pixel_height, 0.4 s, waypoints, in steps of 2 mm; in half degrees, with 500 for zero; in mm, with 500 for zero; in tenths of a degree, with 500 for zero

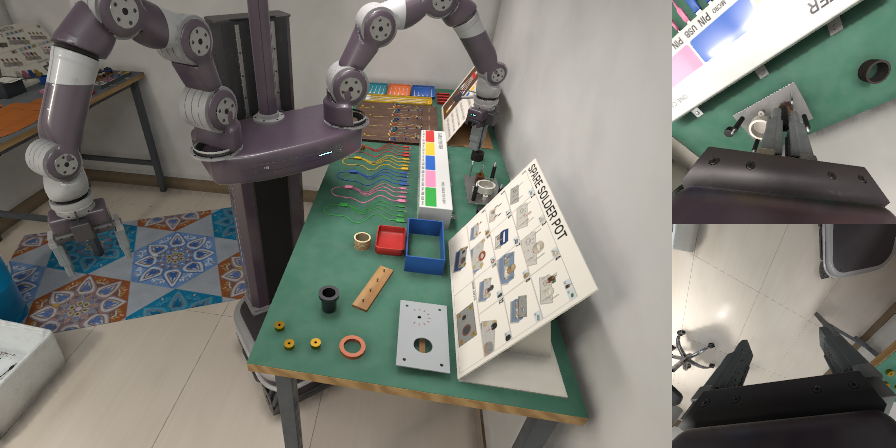R -478 542 629, 0 100 0, 87 0 50, 94. L 441 548 1189, -1 100 -1, 77 1 64, 11. Base. Camera 1482, 0 58 81, 100 0 0

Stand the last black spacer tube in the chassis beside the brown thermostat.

R098258470 L475147459501500499498
